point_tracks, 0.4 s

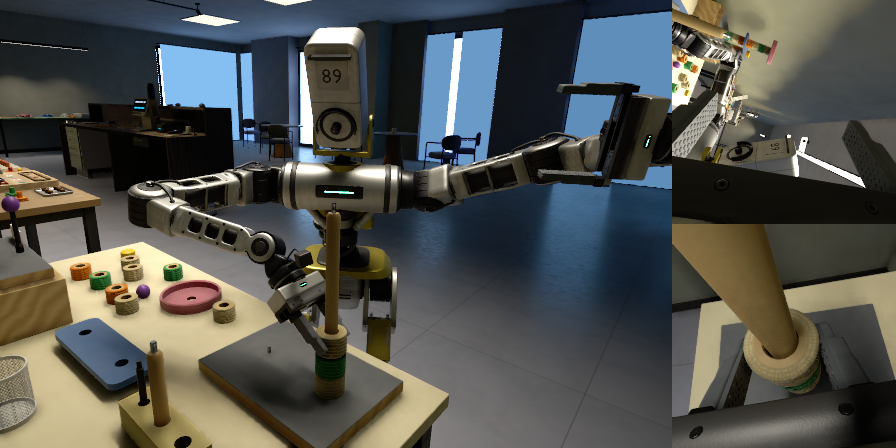R -8 205 729, 60 76 -26, -60 21 -77, 54. L 315 -128 584, -99 -7 9, 3 -91 -41, 110. Base. Camera 533, 2 -96 -28
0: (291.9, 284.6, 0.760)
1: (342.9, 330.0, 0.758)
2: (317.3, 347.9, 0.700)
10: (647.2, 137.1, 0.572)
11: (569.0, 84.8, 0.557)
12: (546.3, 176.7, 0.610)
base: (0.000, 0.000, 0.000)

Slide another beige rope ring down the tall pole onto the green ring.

0: (292.0, 286.4, 0.761)
1: (345.6, 329.8, 0.766)
2: (313.8, 352.2, 0.694)
10: (647.1, 137.1, 0.573)
11: (568.9, 84.7, 0.558)
12: (546.3, 176.6, 0.611)
